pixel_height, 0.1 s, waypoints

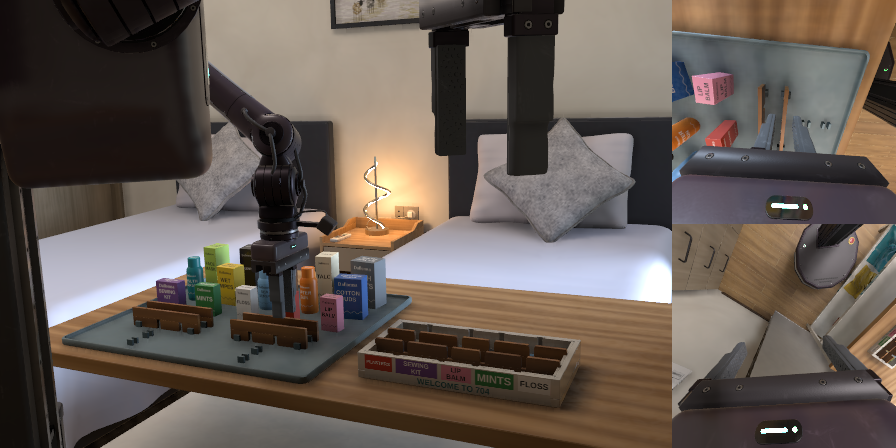R 90 44 472, 0 100 0, -20 0 98, 110. L -102 375 1225, 1 100 0, -45 0 -89, 24. Base. Camera 448, -1 19 98, 100 4 0

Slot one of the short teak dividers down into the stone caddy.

R485144404 L282308071500500500500 B500499500
